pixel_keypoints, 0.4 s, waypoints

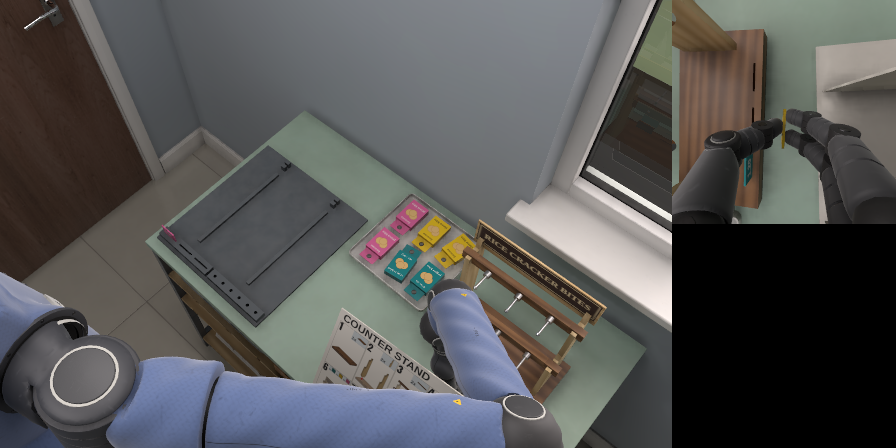R 297 361 1570, 33 58 75, -69 69 -23, 0, tips 0 -12 176, 15 10 179, -15 11 178. Base. Camera 1620, -4 -53 -85

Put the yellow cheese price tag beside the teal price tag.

R617678515634712508629721508t500503499i500497499m500496499 B500500500
